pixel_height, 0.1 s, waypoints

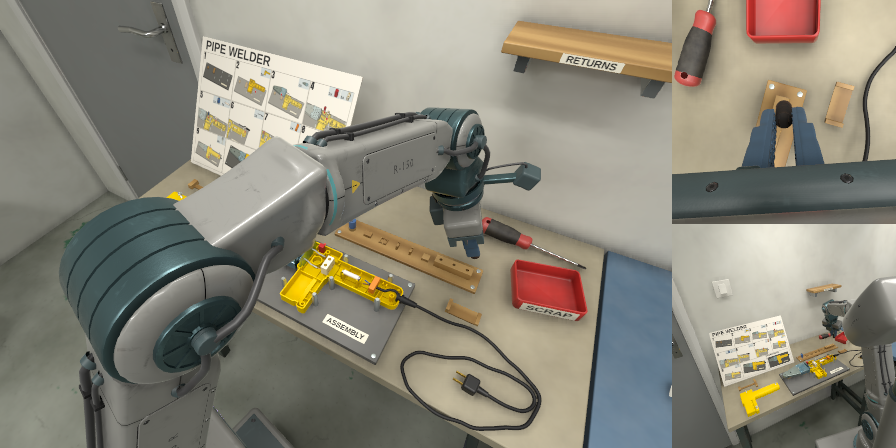R 210 468 373, 37 93 -1, -17 6 -98, 14. Camera 567, -2 74 67, 100 3 0

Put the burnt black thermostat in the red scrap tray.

R531257076493487483496
